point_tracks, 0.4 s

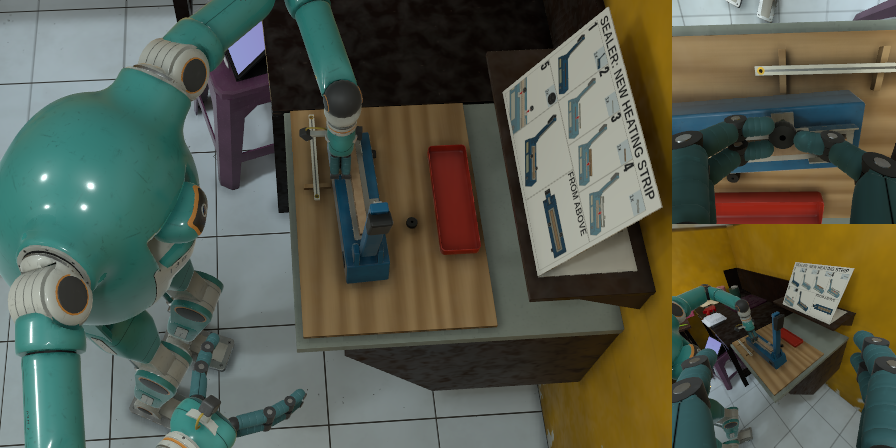R -117 208 1315, 53 -56 63, 82 54 -21, 126, tips 0 -75 146, 12 74 147, -12 74 147. L 8 -129 1978, -2 46 89, 1 -89 46, 16, tips 0 17 129, 12 -16 131, -12 -16 131. Base. Camera 1816, 2 -45 -89
0: (198.3, 431.3, 1.239)
1: (210.6, 341.8, 1.331)
2: (293.9, 401.1, 1.300)
3: (0.000, -0.075, 0.146)
4: (0.012, 0.074, 0.147)
5: (-0.012, 0.074, 0.147)
10: (340.3, 131.1, 1.872)
11: (338.8, 154.7, 1.987)
12: (338.7, 169.4, 1.970)
13: (0.000, 0.017, 0.129)
14: (0.012, -0.016, 0.131)
15: (-0.012, -0.016, 0.131)
base: (0.000, 0.000, 0.000)

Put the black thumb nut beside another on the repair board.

0: (198.3, 431.2, 1.239)
1: (210.6, 341.7, 1.330)
2: (293.8, 401.0, 1.300)
10: (345.4, 129.6, 1.863)
11: (343.2, 156.4, 1.974)
12: (342.8, 165.0, 1.965)
13: (0.000, 0.010, 0.125)
14: (0.012, -0.009, 0.128)
15: (-0.012, -0.009, 0.128)
